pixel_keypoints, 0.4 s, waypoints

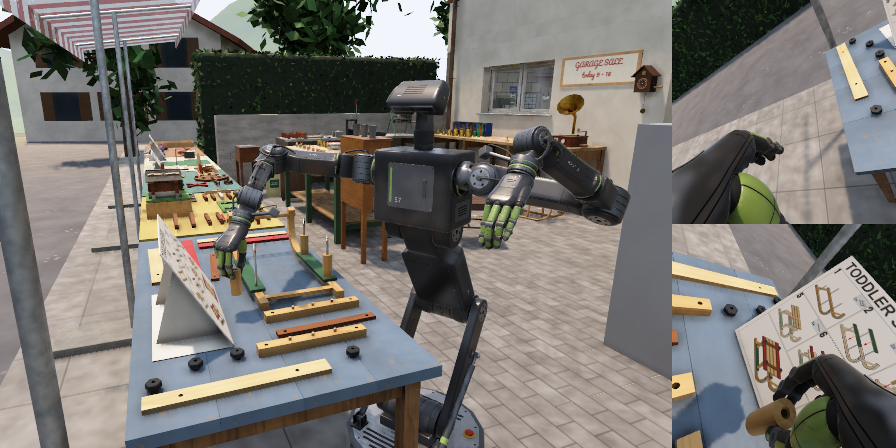R -291 139 1325, 0 97 25, -47 22 -85, 23, tips 15 26 124, 23 65 125, 6 63 125, -10 40 59, -21 40 54. L 353 26 1010, 0 97 26, 69 -19 70, 96, tips 15 12 123, 21 -106 124, 4 -106 125, -13 -107 122, -28 -104 102. Base. Camera 592, 0 -97 -25

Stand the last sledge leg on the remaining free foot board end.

R396461490402520485396524495t504539483i498481493m499480490r499502498l500502498 L664435500 B500500500
